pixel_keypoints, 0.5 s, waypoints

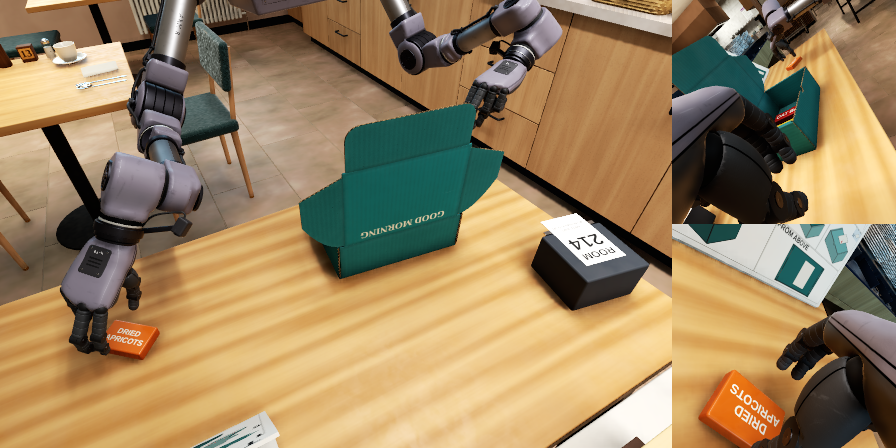R -336 152 625, -18 75 63, -23 59 -77, 67, tips 15 6 124, 24 88 125, 5 89 125, -11 40 66, -27 38 59. L 309 -229 907, -20 86 48, 73 -20 65, 26, tips 15 -26 125, 22 -67 125, 5 -67 126, -11 -40 66, -27 -38 59. Base. Camera 567, -4 -75 -66

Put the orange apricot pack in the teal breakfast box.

R274601535306637533274702548t500499500i500499500m500499500r500500499l500500500 L657262500643345502630346497t500500500i500500500r500500500l500500500 B500500500
